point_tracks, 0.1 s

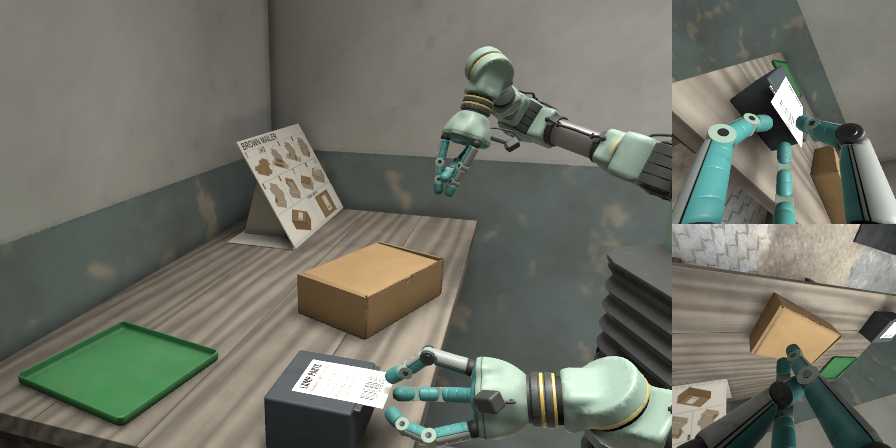R 225 -75 1098, -31 95 6, -57 -14 -81, 24, tips 0 33 130, 7 8 154, -15 8 155. L 78 209 675, -94 8 34, -16 -96 -23, 32, tips 0 24 147, 21 -12 147, -21 -12 147. Base. Camera 1286, 0 -96 -29
0: (468.4, 127.3, 1.091)
1: (453.0, 187.4, 1.116)
2: (443.9, 183.1, 1.080)
3: (0.000, 0.033, 0.130)
4: (0.007, 0.008, 0.154)
5: (-0.015, 0.008, 0.155)
10: (501.1, 397.4, 0.633)
11: (395.9, 375.1, 0.669)
12: (401.7, 412.9, 0.681)
13: (0.000, 0.024, 0.147)
14: (0.021, -0.012, 0.147)
15: (-0.021, -0.012, 0.147)
base: (0.000, 0.000, 0.000)

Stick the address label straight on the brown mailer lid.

0: (468.6, 127.3, 1.091)
1: (453.1, 187.3, 1.117)
2: (444.0, 183.0, 1.080)
3: (0.000, 0.034, 0.130)
4: (0.012, 0.012, 0.155)
10: (488.0, 395.3, 0.638)
11: (384.1, 373.3, 0.673)
12: (390.1, 411.1, 0.685)
13: (0.000, 0.024, 0.146)
15: (-0.020, -0.011, 0.146)
